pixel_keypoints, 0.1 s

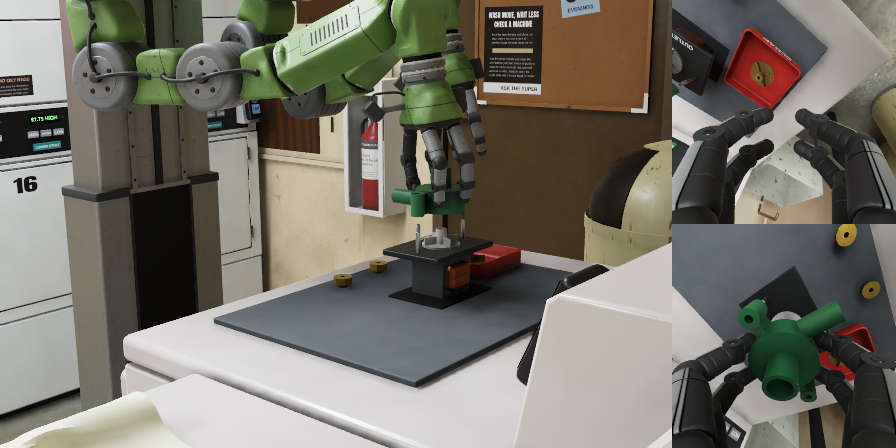R 141 -43 1222, 16 97 17, -29 -12 95, 52, tips 18 -33 146, 18 35 146, -18 34 146, -18 -34 146. L 209 -118 1419, 23 97 1, 15 -5 99, 20, tips 18 18 146, 18 -18 147, -18 -18 146, -18 19 146. Base. Camera 378, -2 -98 -22

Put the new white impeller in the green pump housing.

R591332502612466508594460496t500517496i501474493m501475494r501525494 L613276500631388499631386502t500500500i500500500m500500500r500499500 B500500500
